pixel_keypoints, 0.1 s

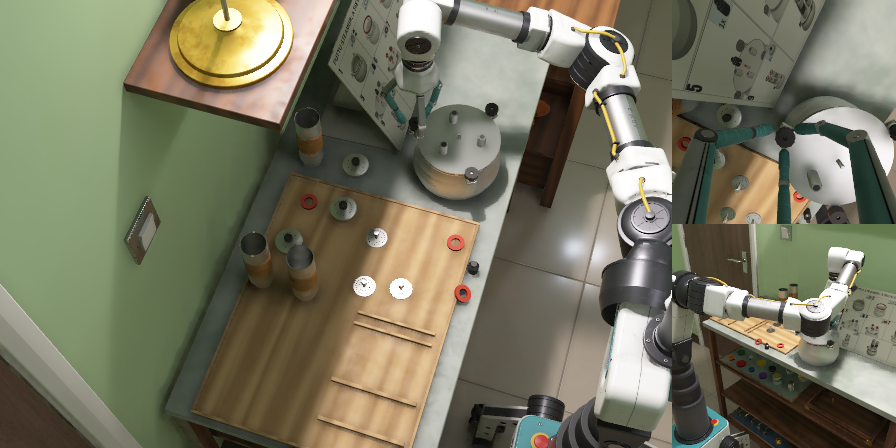R 161 -209 1930, 4 47 88, 94 29 -20, 35, tips 0 -24 199, 20 12 199, -21 12 200. Base. Camera 1747, -4 -47 -88

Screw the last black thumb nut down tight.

R579295500565352496588344504t500500500i500500500m500500500 B500500500
